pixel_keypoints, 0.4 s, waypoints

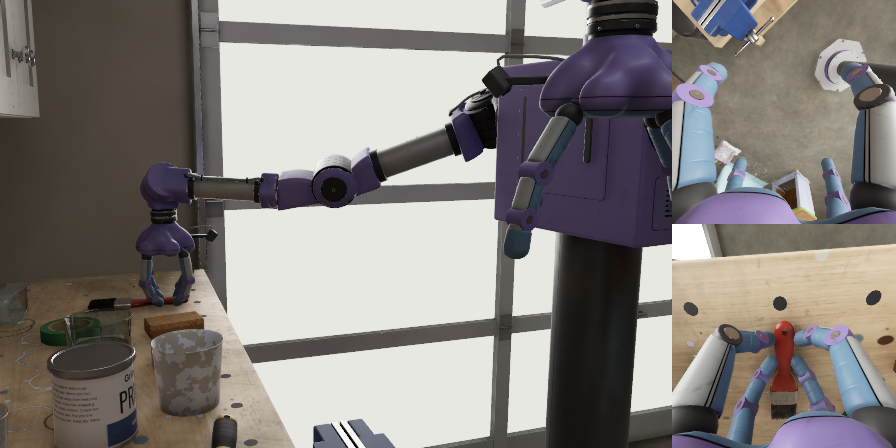R -400 174 1501, 0 99 16, -51 14 -85, 38, tips 0 -30 178, 32 1 178, 1 27 178, -26 -1 178. L 260 7 606, 0 99 15, -43 -14 89, 195, tips 0 110 179, 110 0 179, 0 -110 179, -110 0 179. Camera 420, 0 -99 -15

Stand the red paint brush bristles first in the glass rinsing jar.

R329511496338583492324589500t500512494i481498491m499482490r517501491 L776321500
